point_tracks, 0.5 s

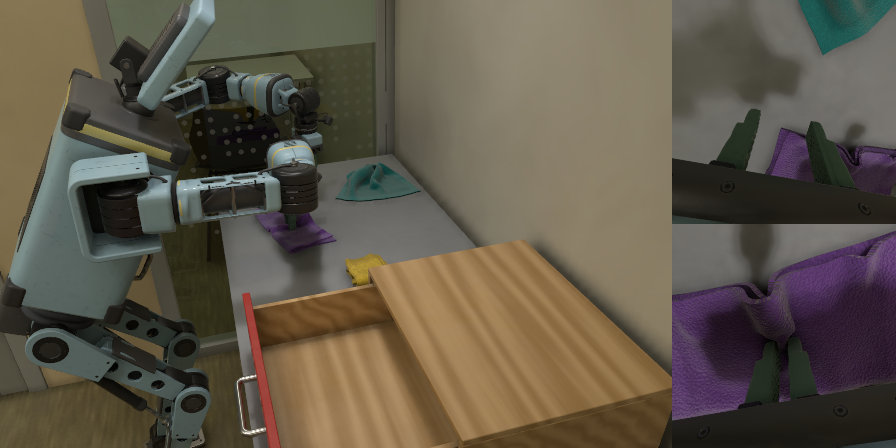R -127 1 1571, 4 86 50, 49 42 -76, 10. L -80 -164 1682, 4 87 49, 48 41 -77, 46. Base. Camera 793, -5 -87 -50
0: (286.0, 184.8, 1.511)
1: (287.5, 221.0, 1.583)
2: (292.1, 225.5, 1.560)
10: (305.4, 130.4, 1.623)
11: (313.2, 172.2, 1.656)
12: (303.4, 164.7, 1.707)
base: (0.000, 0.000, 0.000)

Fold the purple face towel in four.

0: (281.6, 163.0, 1.451)
1: (283.5, 202.1, 1.520)
2: (287.3, 205.9, 1.500)
10: (305.5, 130.4, 1.623)
11: (313.2, 172.2, 1.656)
12: (303.5, 164.8, 1.707)
